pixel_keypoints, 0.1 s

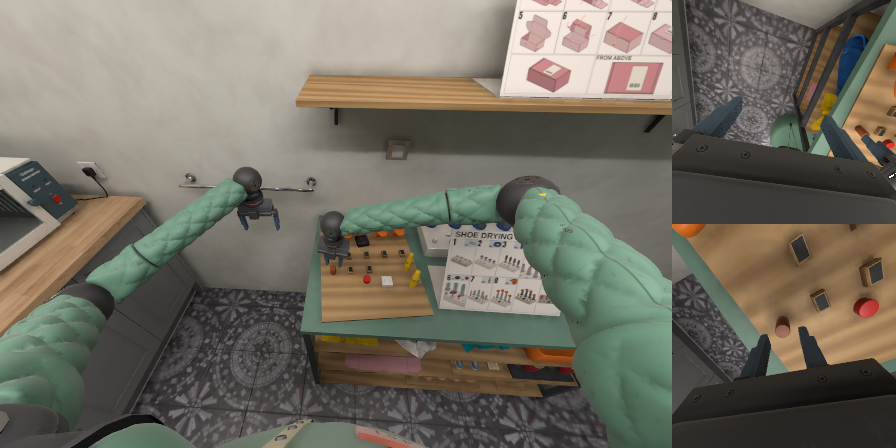R -9 150 902, 0 72 70, 97 16 -16, 40. L -284 10 892, 0 72 70, 100 0 0, 110. Base. Camera 1637, 0 -71 -70

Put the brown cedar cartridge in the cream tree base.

R496528504488556504503560504 L418466500 B500500500
